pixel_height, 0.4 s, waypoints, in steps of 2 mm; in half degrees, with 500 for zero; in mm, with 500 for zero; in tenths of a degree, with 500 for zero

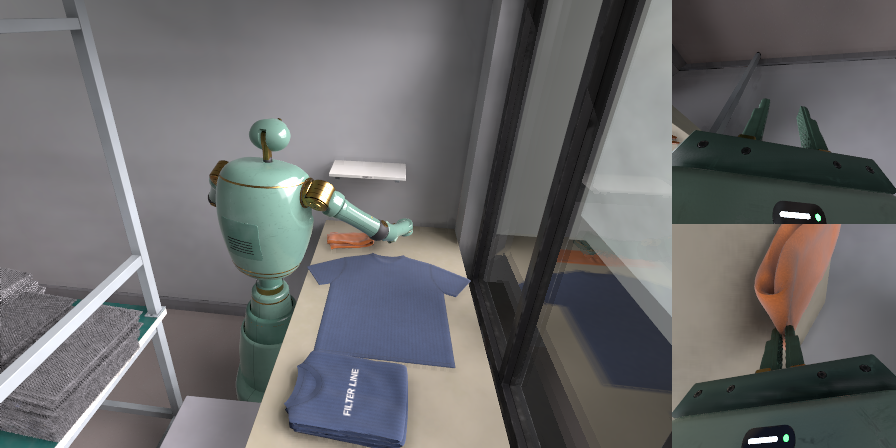R 210 1039 1831, -63 54 55, -60 -79 9, 6. L -295 1064 1849, 13 95 28, -90 0 44, 39. Base. Camera 1877, 0 47 88, 100 -1 0

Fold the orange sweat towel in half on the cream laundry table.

R374235419500500500516 L279237406 B500500500
